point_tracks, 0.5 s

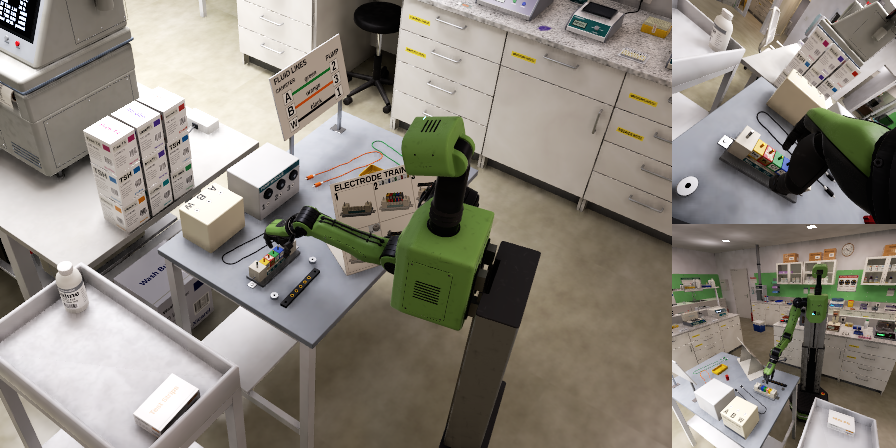R -179 79 2250, -3 66 75, -79 -48 39, 28, tips 15 17 124, 15 76 125, 6 44 74, -10 40 65. Base. Camera 2586, 3 -73 -68
0: (275.7, 223.0, 2.160)
1: (282.8, 252.5, 2.241)
2: (271.0, 244.9, 2.259)
3: (0.015, 0.017, 0.124)
4: (0.015, 0.076, 0.125)
5: (0.006, 0.044, 0.074)
6: (-0.010, 0.040, 0.065)
base: (0.000, 0.000, 0.000)

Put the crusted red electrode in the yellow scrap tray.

0: (264.1, 221.5, 2.179)
1: (273.9, 251.0, 2.258)
2: (262.0, 244.3, 2.277)
4: (0.015, 0.075, 0.125)
5: (0.007, 0.044, 0.074)
6: (-0.010, 0.041, 0.066)
